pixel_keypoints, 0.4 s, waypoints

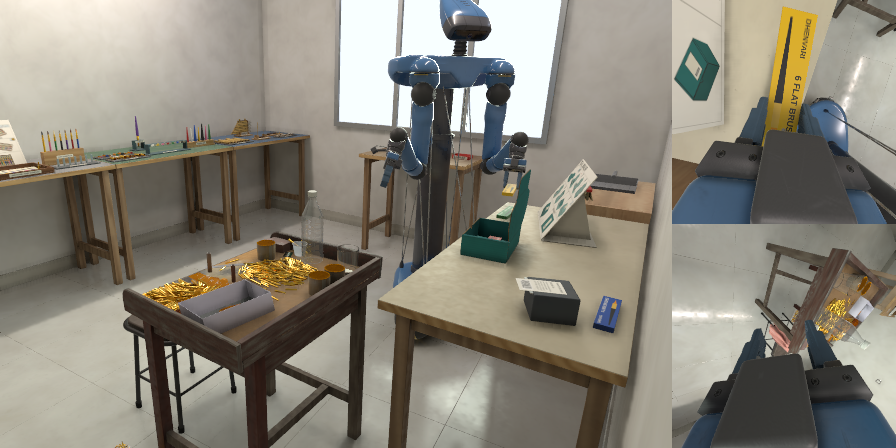R 210 -180 2009, -30 93 -20, 2 -21 -98, 58. L 802 -175 2133, -22 97 -13, -90 -15 42, 45. Base. Camera 596, 2 -95 -30

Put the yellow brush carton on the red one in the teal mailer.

R555399500546440500549432500 L677404500668440499679443502 B512438538
